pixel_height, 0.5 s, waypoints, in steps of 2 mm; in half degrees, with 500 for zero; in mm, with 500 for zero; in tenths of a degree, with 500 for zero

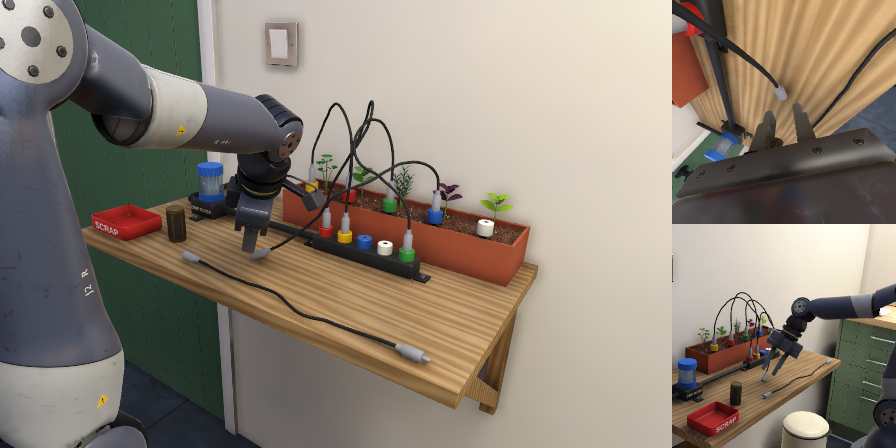R -129 309 715, -21 88 43, -3 44 -90, 27. Base. Camera 1210, 1 37 93, 100 -4 0

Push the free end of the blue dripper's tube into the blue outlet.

R260249436499501496500 B500500500
